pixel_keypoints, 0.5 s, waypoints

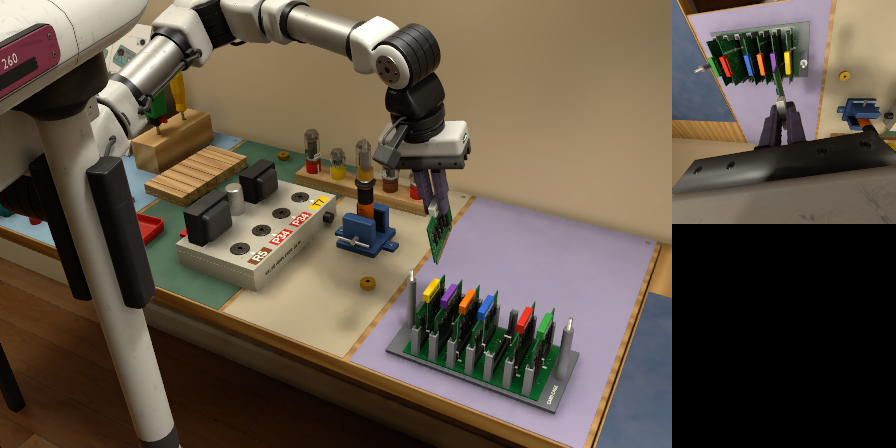R 140 -28 984, 24 79 56, -90 -3 43, 9. Base. Camera 751, -4 -83 -55

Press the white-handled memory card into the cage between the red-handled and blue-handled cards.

R680435446679553451665548447 B500500500
